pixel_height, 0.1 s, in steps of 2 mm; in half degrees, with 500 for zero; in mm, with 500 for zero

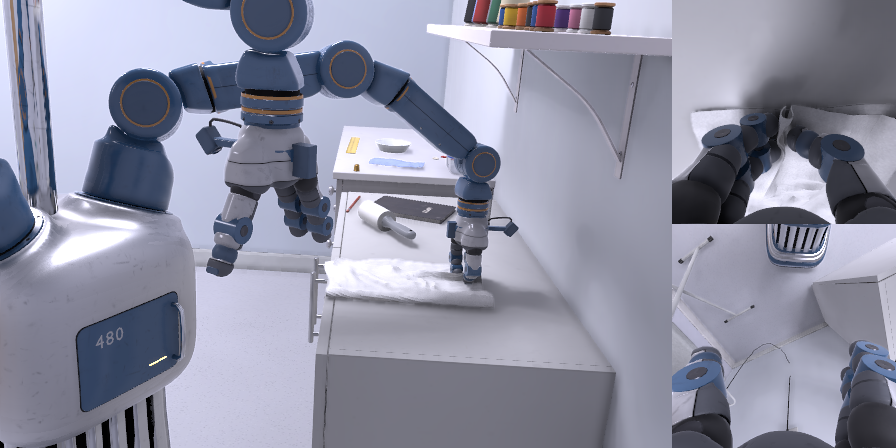R -57 216 646, 0 100 0, 55 0 84, 115, tips 0 -72 116, 15 70 117, -15 70 117. L 278 464 1227, 1 100 -5, 6 -5 -100, 5, tips 0 14 114, 15 -13 116, -15 -14 116. Camera 1336, 1 29 96, 100 -5 0

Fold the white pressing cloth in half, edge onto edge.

R269236560 L466271436500500500505t500503502i500498501m500499501
